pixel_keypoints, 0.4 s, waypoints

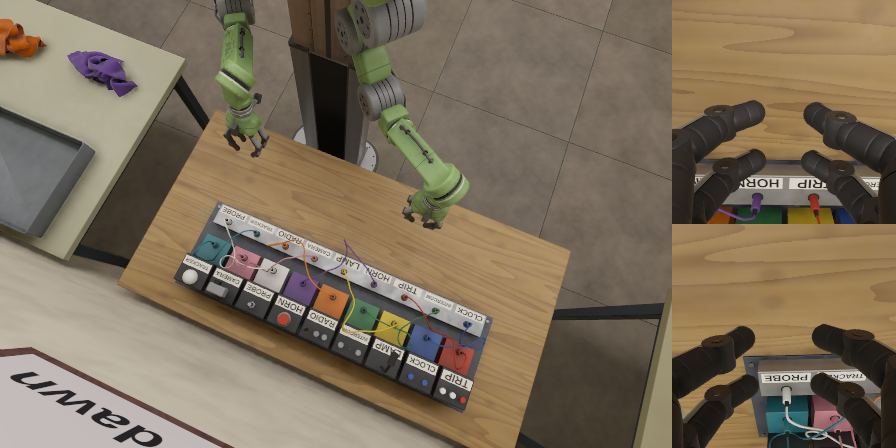R -259 -230 1142, -9 44 89, 92 39 -10, 36, tips 18 -26 147, 18 26 146, -18 26 147, -18 -26 146. L 240 -22 1085, 0 25 97, 91 39 -10, 24, tips 18 20 147, 18 -20 147, -18 -20 147, -18 20 147. Base. Camera 1237, 0 -25 -97

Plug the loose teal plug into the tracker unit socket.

R407342501403377502421388501t500500500i500500500m500500500r500500500 L594468500592492500576481501t500500500i500501500m500500500r500501500
